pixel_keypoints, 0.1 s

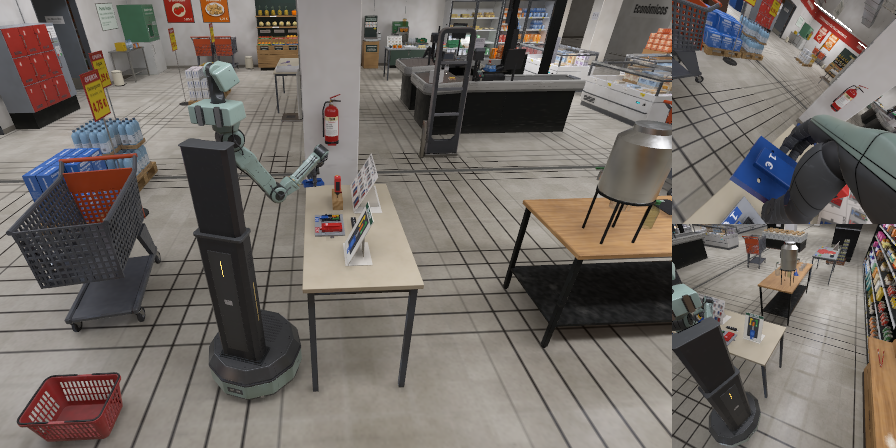R -145 -268 2362, -1 86 52, -32 -49 81, 72, tips 19 8 149, 31 99 150, 8 100 150, -13 52 67. Base. Camera 2133, 0 -85 -52

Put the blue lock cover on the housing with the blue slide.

R476407499478438503474431496t501519499i499490499m500491499r500500500 B535499461
